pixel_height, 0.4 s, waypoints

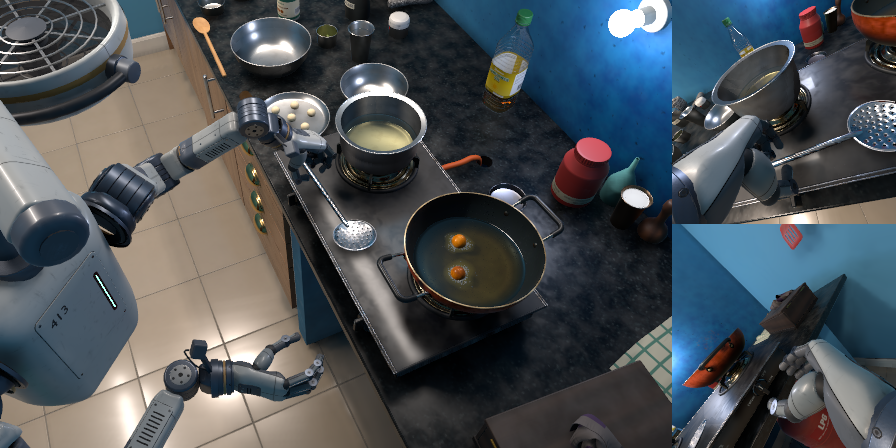R -44 973 442, 69 15 70, 71 1 -70, 45, tips 15 17 125, 21 77 125, 4 77 125, -13 77 121, -28 79 109. L -36 938 831, 10 98 -15, -81 -1 -59, 14, tips 18 -26 106, 17 -68 107, 6 -43 74, -10 -40 66, -21 -39 60. Camera 1049, 1 80 60, 100 -1 0

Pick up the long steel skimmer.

R305349075500500500499t500500500i500500500m500501500r500500500l500500500 L317190061500499500501t500500500m500500501r500500500l500501501
